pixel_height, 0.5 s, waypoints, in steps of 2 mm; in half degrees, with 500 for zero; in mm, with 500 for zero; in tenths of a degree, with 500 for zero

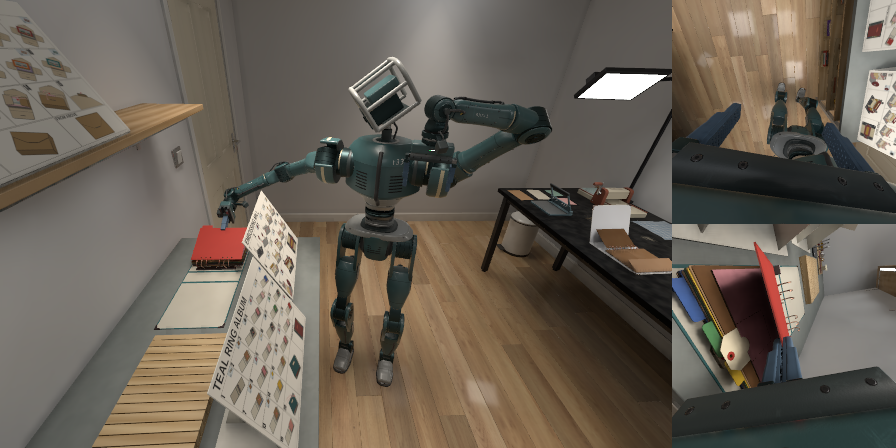R -500 711 1185, 4 37 -93, 2 -93 -37, 0. L 269 331 823, 0 100 0, -96 0 28, 110. Base. Camera 1649, 1 50 87, 100 -2 0

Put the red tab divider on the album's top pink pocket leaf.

R223228469500500500511 L425183658 B500500500
